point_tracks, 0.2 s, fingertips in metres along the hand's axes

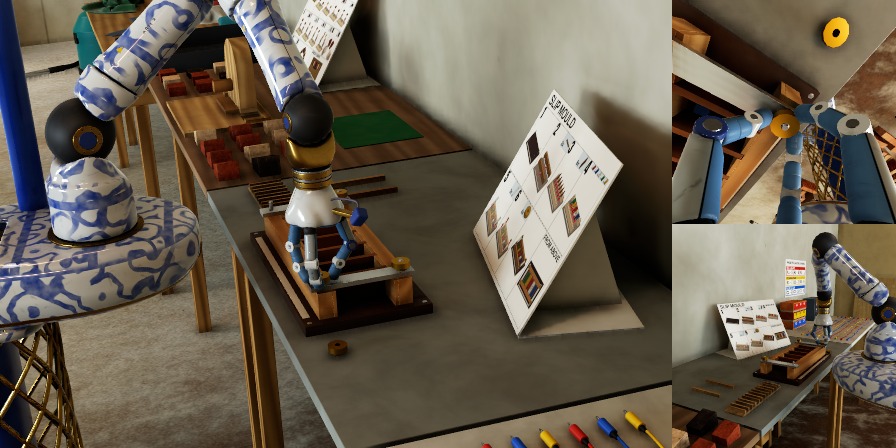R -26 78 1681, 6 93 37, -95 17 -28, 26, tips 0 -22 145, 22 8 146, -7 17 145. Base. Camera 1638, -7 -93 -37
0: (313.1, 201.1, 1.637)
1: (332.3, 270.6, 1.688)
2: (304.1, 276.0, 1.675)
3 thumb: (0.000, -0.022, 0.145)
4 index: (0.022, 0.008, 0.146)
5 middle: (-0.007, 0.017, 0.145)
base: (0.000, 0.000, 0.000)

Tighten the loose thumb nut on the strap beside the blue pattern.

0: (313.9, 200.9, 1.637)
1: (333.6, 270.4, 1.687)
2: (304.5, 275.9, 1.675)
3 thumb: (0.000, -0.024, 0.145)
4 index: (0.022, 0.008, 0.145)
5 middle: (-0.009, 0.015, 0.145)
